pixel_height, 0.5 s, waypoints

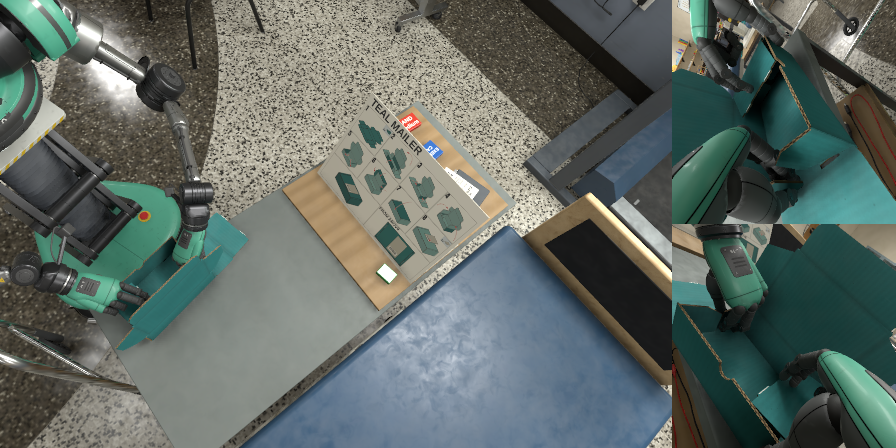R -380 1081 226, 24 97 -4, 94 -24 -24, 77, tips 15 0 125, 24 92 126, 6 92 126, -10 41 65, -22 40 59. L -226 1121 319, 31 92 -22, 56 1 83, 0, tips 14 -36 124, 24 -47 124, 7 -49 123, -10 -42 56, -22 -42 51. Base. Camera 1141, 11 92 37, 99 -12 0

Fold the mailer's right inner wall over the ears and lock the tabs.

R129296050504502522498t500501500i500499500m501500500r500499501l501499501 L200265008502501501501t505471487i495512494m498509495r500500500l500500500 B500500500
